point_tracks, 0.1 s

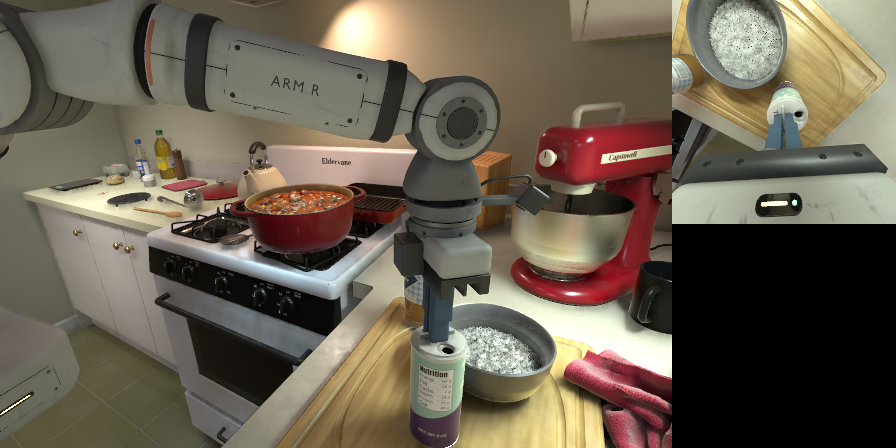R 112 115 395, 6 93 35, 15 34 -93, 3. Camera 418, -6 -94 -35
0: (440.4, 226.1, 0.353)
1: (430.8, 320.0, 0.406)
2: (439.3, 332.6, 0.385)

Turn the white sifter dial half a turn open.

0: (441.3, 232.9, 0.355)
1: (428.3, 326.4, 0.407)
2: (442.9, 338.5, 0.386)
